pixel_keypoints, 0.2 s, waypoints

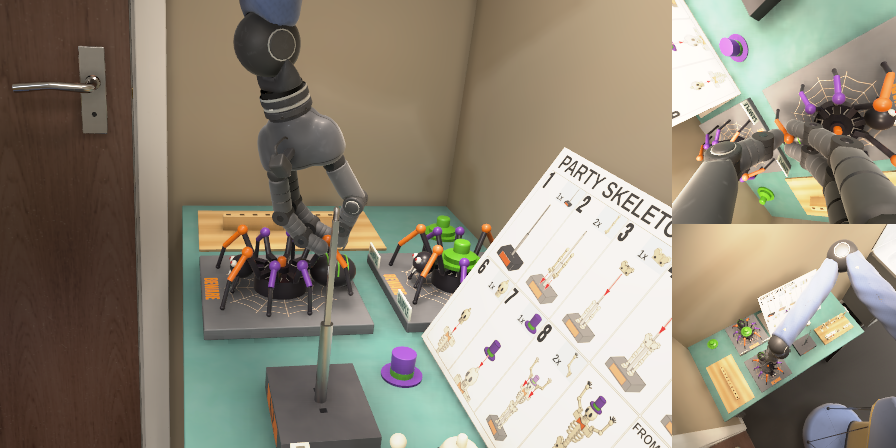R -8 14 933, 27 84 46, -91 8 40, 0, tips 0 -11 177, 15 12 178, -15 12 178. Base. Camera 1276, 8 -92 -37

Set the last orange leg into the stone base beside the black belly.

R467398501499516502488518500t500503499i500498499m500499500 B500500500
